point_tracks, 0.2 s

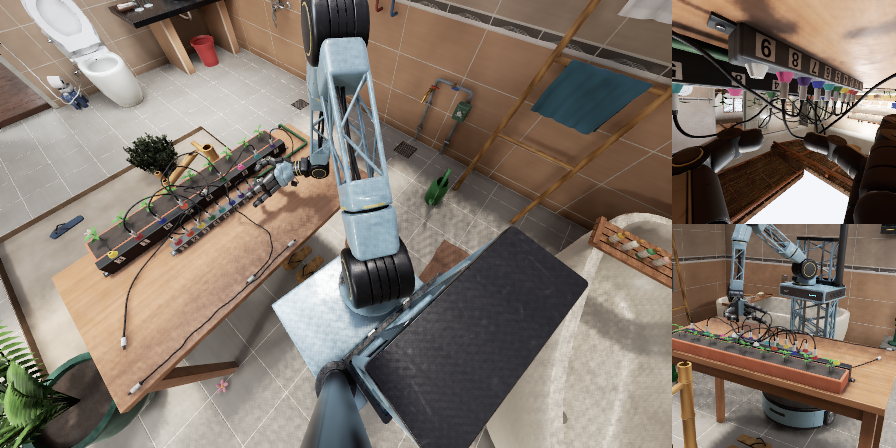R -335 -198 925, -97 11 20, 0 87 -49, 48, tips 0 -37 158, 30 123 158, 0 35 160, -30 124 157. Base. Camera 831, 0 -49 -87
0: (280.8, 170.3, 0.901)
1: (255.3, 168.8, 0.942)
2: (252.4, 181.5, 0.908)
3: (0.000, -0.037, 0.158)
4: (0.030, 0.123, 0.158)
5: (0.000, 0.035, 0.160)
6: (-0.030, 0.124, 0.157)
base: (0.000, 0.000, 0.000)

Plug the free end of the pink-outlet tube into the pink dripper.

0: (285.0, 163.5, 0.855)
1: (257.9, 162.7, 0.895)
2: (255.3, 175.9, 0.862)
3: (0.000, -0.038, 0.158)
4: (0.030, 0.125, 0.157)
6: (-0.030, 0.124, 0.156)
